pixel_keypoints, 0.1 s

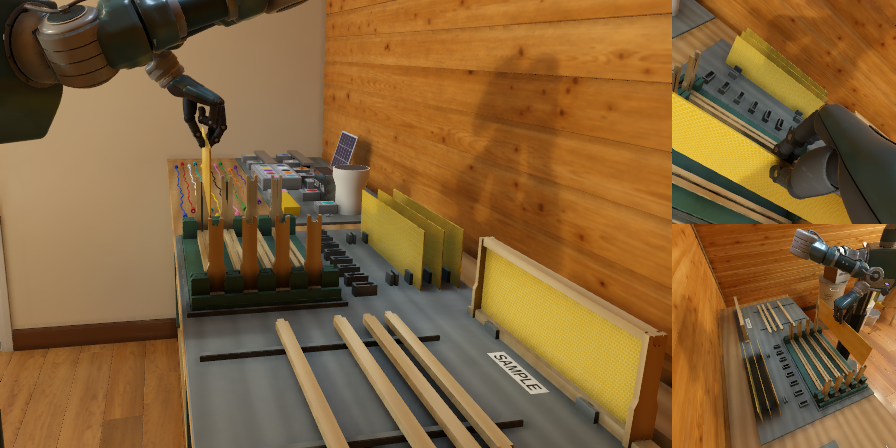R -262 -169 1302, 3 96 29, 97 -10 22, 0, tips 16 38 124, 25 50 126, 7 50 125, -10 43 56, -22 42 51. Base. Camera 1323, 3 -97 -25

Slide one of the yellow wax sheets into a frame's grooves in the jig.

R366282499364373499377371500t502516494i497493497m499493496r500500500l500500500 B500500500
